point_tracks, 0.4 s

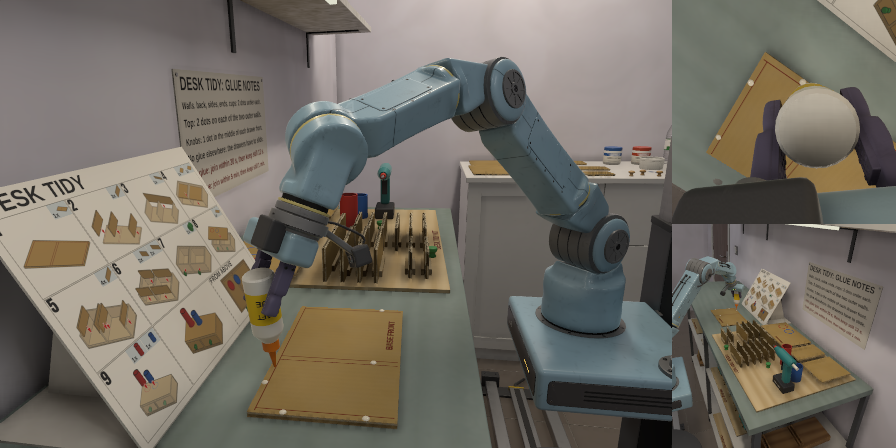R -76 92 546, -33 94 0, -59 -20 78, 37. Base. Camera 1205, -3 -96 -26
0: (303.6, 204.3, 0.547)
1: (281.1, 311.3, 0.524)
2: (257.3, 294.6, 0.569)
base: (0.000, 0.000, 0.000)

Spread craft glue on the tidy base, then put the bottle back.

0: (331.7, 200.3, 0.583)
1: (310.9, 299.6, 0.562)
2: (288.1, 285.9, 0.603)
